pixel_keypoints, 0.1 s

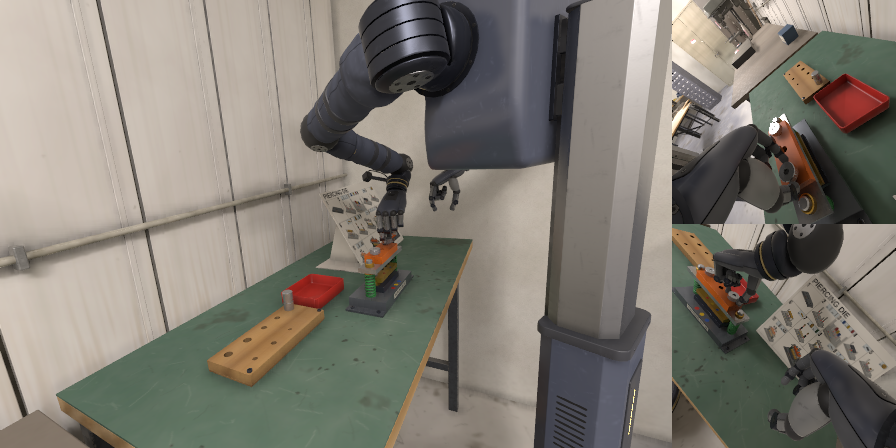R 351 -56 1039, 8 97 21, -97 3 22, 23, tips 15 20 124, 15 73 126, 7 44 74, -10 41 66, -21 39 59. L 145 40 903, 8 97 22, 46 -23 86, 17, tips 16 -24 125, 16 -68 125, 7 -45 63, -10 -43 56, -22 -42 51. Base. Camera 1206, -8 -97 -21

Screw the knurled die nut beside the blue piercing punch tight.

R605418500t500499500i500500499m500500500r500499499l500500500 L548457500552516504546523496t499503500i499497500m500501506r500502504l500502504 B500500500
